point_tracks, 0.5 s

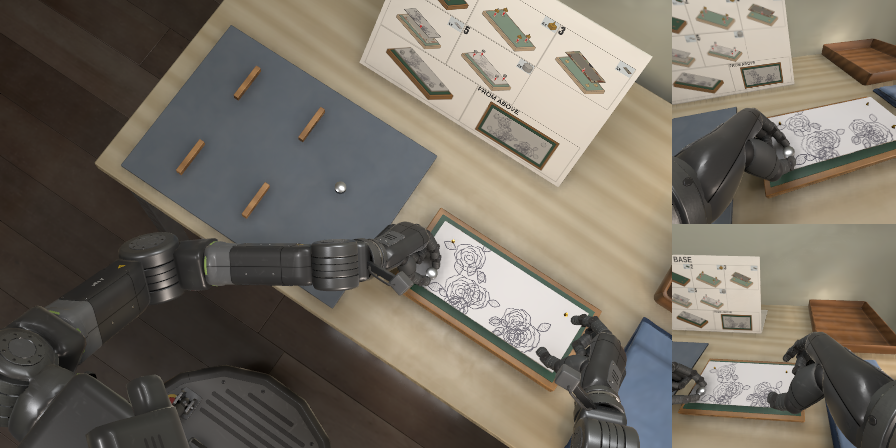R 332 167 1316, -39 -20 90, 75 -64 18, 36, tips 15 12 124, 14 82 126, 6 43 74, -10 40 66, -21 39 60. L 155 76 1470, 47 50 73, -52 82 -23, 8, tips 15 -30 124, 16 -61 126, 7 -44 66, -10 -42 59, -21 -41 54. Base. Camera 1498, 1 -26 -97
0: (615.6, 364.4, 1.208)
1: (547.1, 349.0, 1.311)
2: (573.9, 323.7, 1.321)
3: (0.015, 0.012, 0.124)
4: (0.014, 0.082, 0.126)
5: (0.006, 0.043, 0.074)
6: (-0.010, 0.040, 0.066)
7: (-0.021, 0.039, 0.060)
10: (398.9, 233.1, 1.383)
11: (424.9, 276.1, 1.467)
12: (433.2, 262.1, 1.473)
13: (0.015, -0.030, 0.124)
14: (0.016, -0.061, 0.126)
15: (0.007, -0.044, 0.066)
16: (-0.010, -0.042, 0.059)
17: (-0.021, -0.041, 0.054)
base: (0.000, 0.000, 0.000)

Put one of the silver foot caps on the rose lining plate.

0: (615.5, 364.4, 1.208)
1: (547.1, 349.1, 1.311)
2: (574.0, 323.7, 1.321)
3: (0.015, 0.011, 0.125)
10: (398.6, 233.1, 1.383)
11: (424.3, 276.5, 1.467)
12: (433.1, 261.7, 1.474)
13: (0.015, -0.028, 0.125)
14: (0.016, -0.062, 0.126)
16: (-0.010, -0.042, 0.058)
17: (-0.021, -0.041, 0.053)
